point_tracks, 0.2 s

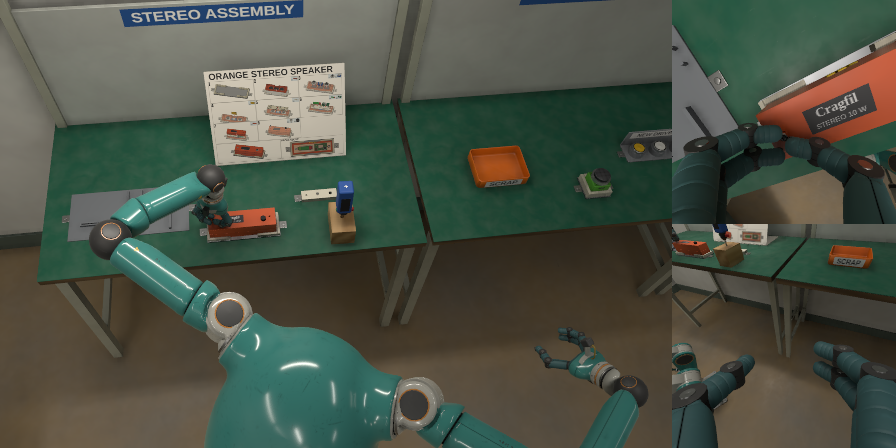R 553 304 1559, -45 -31 84, 85 -42 30, 62, tips 0 -40 145, 12 39 147, -12 39 147. L -357 -6 1768, -15 48 87, 91 40 -6, 0, tips 0 10 129, 12 -10 131, -12 -6 129. Base. Camera 1591, 5 -51 -86
0: (588.7, 365.3, 1.458)
1: (539.2, 349.5, 1.546)
2: (563.0, 334.0, 1.571)
3: (0.000, -0.040, 0.145)
4: (0.012, 0.039, 0.147)
5: (-0.012, 0.039, 0.147)
10: (211.2, 200.0, 1.664)
11: (215.4, 222.4, 1.768)
12: (209.0, 219.6, 1.769)
13: (0.000, 0.010, 0.129)
14: (0.012, -0.010, 0.131)
15: (-0.012, -0.006, 0.129)
base: (0.000, 0.000, 0.000)

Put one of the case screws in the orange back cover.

0: (588.7, 365.3, 1.458)
1: (539.1, 349.6, 1.546)
2: (563.1, 334.0, 1.571)
10: (211.5, 200.0, 1.665)
11: (215.6, 222.4, 1.769)
12: (209.4, 219.6, 1.770)
13: (0.000, 0.008, 0.128)
14: (0.012, -0.007, 0.129)
